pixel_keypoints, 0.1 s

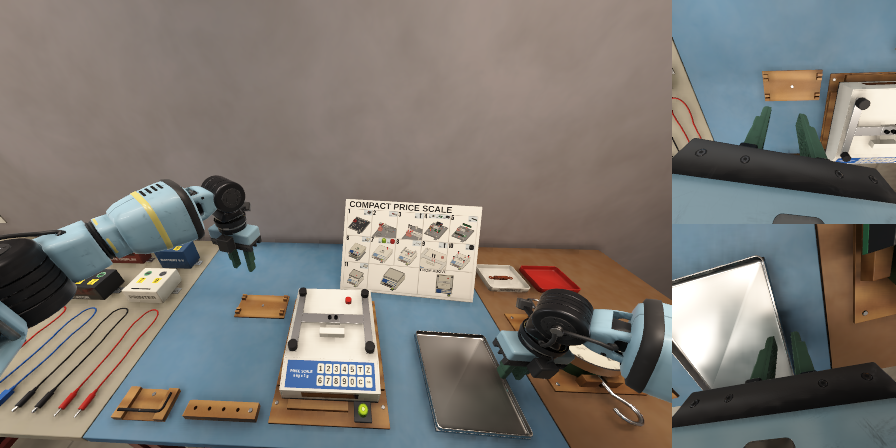R 390 331 506, 0 83 56, 100 4 -6, 21. L -248 109 610, 0 84 54, 96 16 -24, 36. Base. Camera 602, 0 -84 -55

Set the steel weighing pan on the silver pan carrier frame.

R696677506662719505681721505 L397503501 B500500500
